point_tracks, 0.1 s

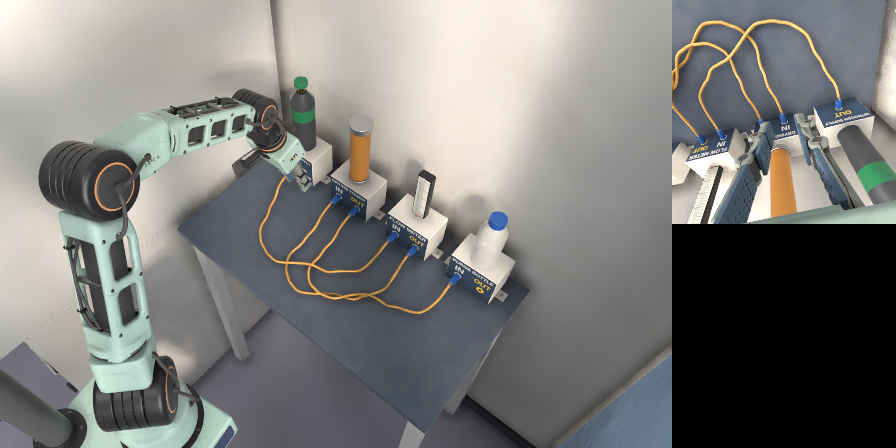R -86 -101 1246, 21 35 91, -76 -53 37, 31. Base. Camera 1167, 0 -58 -82
0: (279.7, 152.3, 1.136)
1: (304.6, 183.1, 1.236)
2: (287.4, 171.5, 1.255)
base: (0.000, 0.000, 0.000)

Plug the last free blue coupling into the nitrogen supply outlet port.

done
